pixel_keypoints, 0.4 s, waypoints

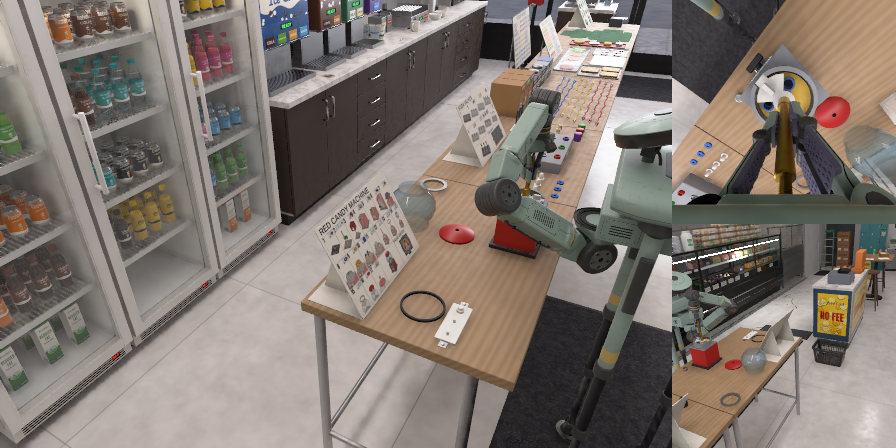R 626 -159 1601, 3 84 54, -97 15 -18, 12. Base. Camera 998, -3 -85 -53

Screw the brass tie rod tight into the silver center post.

R698374499699424500685427498 B500500500
